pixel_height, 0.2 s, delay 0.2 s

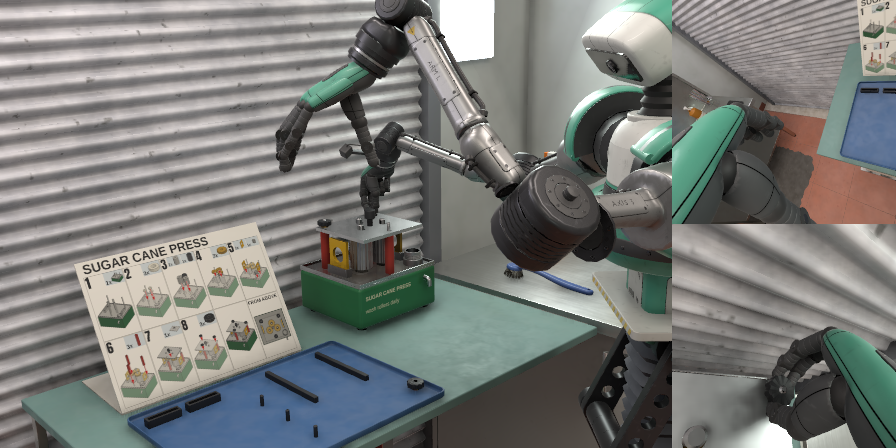R 70 511 1998, 0 100 0, -25 0 97, 22, tips 15 29 124, 24 66 125, 5 66 125, -10 43 56, -22 42 51. L -16 212 1112, 0 100 0, 100 0 -7, 96, tips 15 12 123, 21 -106 124, 4 -106 125, -13 -107 122, -28 -104 102. Base. Camera 739, -1 26 96, 100 4 0

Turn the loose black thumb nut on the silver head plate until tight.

R371208228500525499485t509533486i497485495m500484493r500500500l500500500 L329159526 B500500500
